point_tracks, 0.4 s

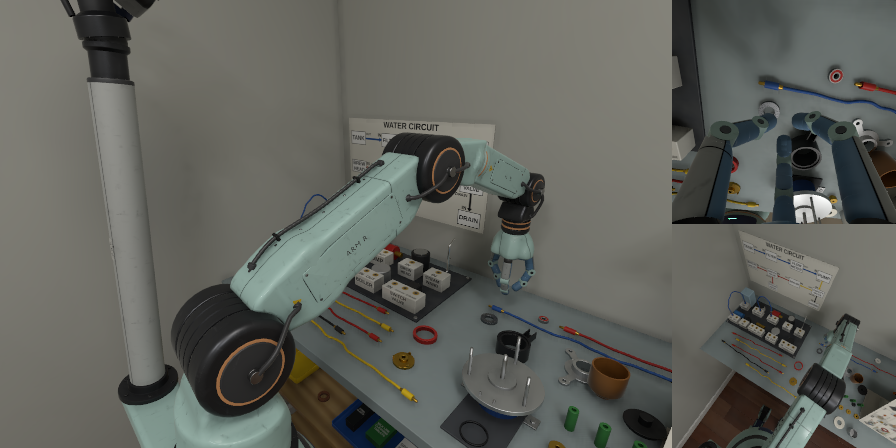R 424 152 870, 7 92 38, 42 32 -85, 21, tips 0 -18 147, 16 9 147, -16 9 147. Base. Camera 590, -5 -93 -38
0: (512.2, 240.5, 0.825)
1: (499.6, 280.6, 0.888)
2: (513.4, 288.3, 0.853)
3: (0.000, -0.018, 0.147)
4: (0.016, 0.009, 0.147)
5: (-0.016, 0.009, 0.147)
base: (0.000, 0.000, 0.000)

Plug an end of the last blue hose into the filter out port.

0: (522.6, 249.4, 0.829)
1: (511.3, 288.0, 0.894)
2: (522.2, 296.8, 0.857)
3: (0.000, -0.018, 0.146)
4: (0.016, 0.010, 0.146)
5: (-0.016, 0.010, 0.146)
